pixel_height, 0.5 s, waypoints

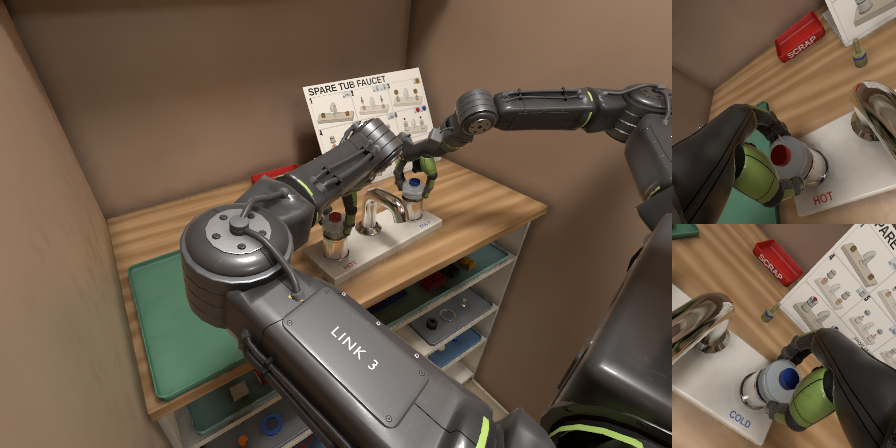R 176 406 722, 1 100 -1, -69 1 72, 45, tips 14 17 124, 24 77 125, 7 76 125, -10 43 56, -22 42 51. L -8 403 580, 0 100 -1, 70 -1 -72, 45, tips 16 -16 124, 24 -76 125, 6 -76 125, -10 -43 56, -22 -42 51. Base. Camera 505, -1 57 82, 100 1 0

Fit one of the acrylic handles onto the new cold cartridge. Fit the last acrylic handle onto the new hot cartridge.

R413180119500499500523t501485499i499516499m500515499r500500503l500500503 L332214122500501500522t499515499i499484500m500484500r500500503l500501501
